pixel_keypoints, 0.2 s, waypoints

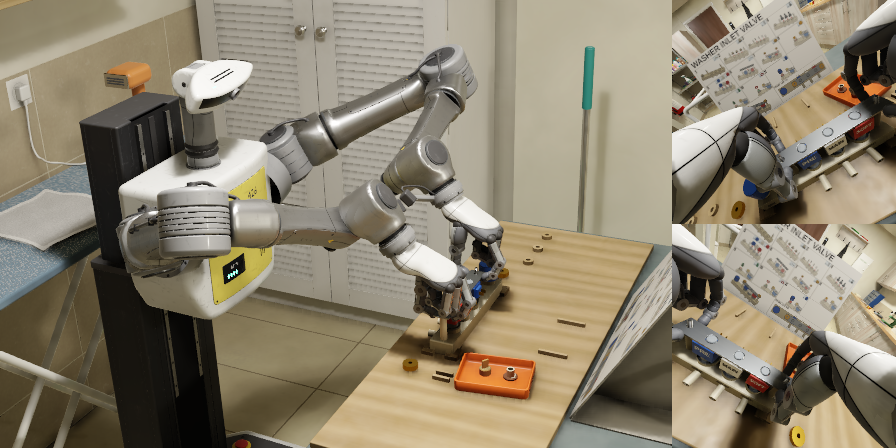R 182 159 1717, 11 87 47, 88 14 -46, 12, tips 17 31 122, 18 71 123, 7 48 68, -11 47 60. L 255 97 1839, 3 94 34, -88 -13 46, 13, tips 16 -30 122, 18 -70 124, 7 -48 68, -11 -47 60. Base. Camera 954, -6 -91 -42

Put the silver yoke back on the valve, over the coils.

R601547500600636498611639502t498505499i501494498m500500500r500500500 L639486500633576499643579502t498495499i501504500m500501501r500500500 B500500500
